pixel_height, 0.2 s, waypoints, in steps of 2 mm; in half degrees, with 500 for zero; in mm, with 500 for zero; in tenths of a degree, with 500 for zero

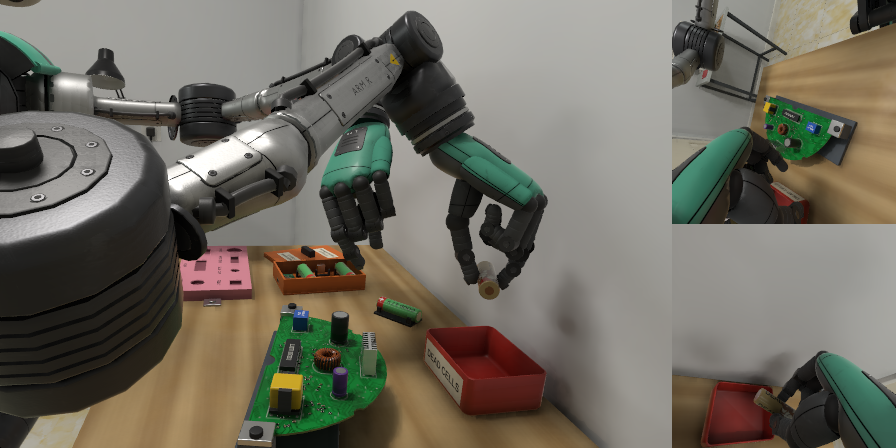R 157 143 427, 0 100 -1, 97 0 -25, 5, tips 15 33 124, 16 61 125, 7 45 63, -10 43 56, -22 42 50. L 43 147 505, 35 94 0, 42 -16 90, 24, tips 15 -19 124, 15 -73 125, 6 -44 74, -10 -40 66, -21 -39 60. Base. Camera 1071, 1 23 97, 100 -6 0

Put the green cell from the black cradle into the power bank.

R484270464500504500495t502514495i502485495m500500500r500500500l500500500 L386247456504517497496t500496500i500503500m500500501r500500500l501500500 B500500500
